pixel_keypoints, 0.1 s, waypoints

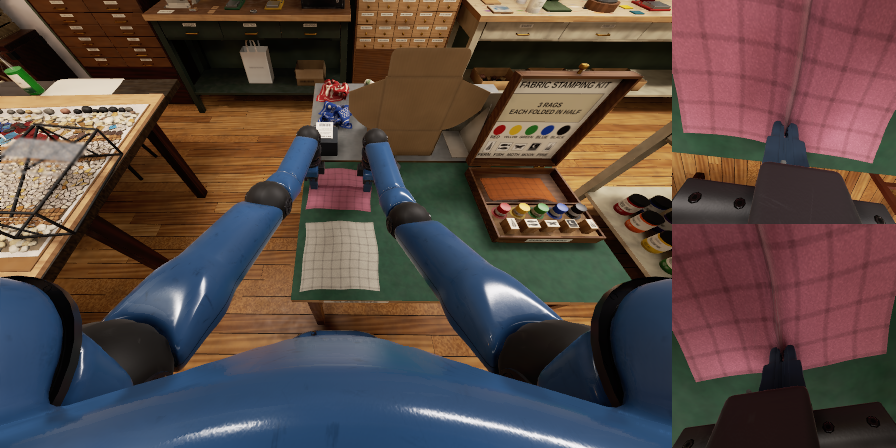R 124 -145 898, 0 53 85, 6 -85 53, 3. L -88 -156 906, 0 53 85, -6 84 -53, 3. Base. Head 0 58. Camera 1498, 0 -53 -85

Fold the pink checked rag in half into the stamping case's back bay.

R534410499530446502530443495 L475406497477442501478439494 B500500500 E501500
